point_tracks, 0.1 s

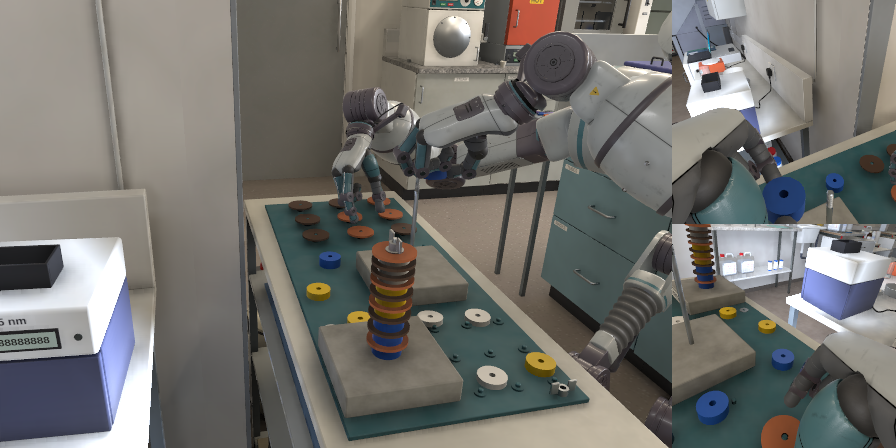R 66 -31 1208, 28 96 9, -68 26 -69, 44, tips 22 14 154, 22 102 155, 8 54 93. L 157 -74 895, -11 67 73, 99 1 14, 19, tips 25 -30 133, 25 -85 135, 9 -55 81. Camera 506, 3 -92 -39
0: (350.0, 155.3, 1.197)
1: (374.4, 205.1, 1.230)
2: (355.7, 212.4, 1.186)
3: (0.022, 0.014, 0.154)
4: (0.022, 0.102, 0.155)
5: (0.008, 0.054, 0.093)
10: (452.1, 116.3, 0.807)
11: (444.0, 177.1, 0.898)
12: (420.5, 176.6, 0.892)
13: (0.025, -0.030, 0.133)
14: (0.025, -0.085, 0.135)
15: (0.009, -0.055, 0.081)

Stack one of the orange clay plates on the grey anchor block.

0: (350.0, 155.1, 1.196)
1: (374.3, 205.1, 1.229)
2: (355.7, 212.2, 1.186)
3: (0.022, 0.013, 0.154)
4: (0.021, 0.102, 0.155)
10: (444.6, 113.3, 0.826)
11: (432.3, 173.1, 0.915)
12: (418.3, 172.7, 0.912)
13: (0.025, -0.032, 0.132)
14: (0.026, -0.082, 0.134)
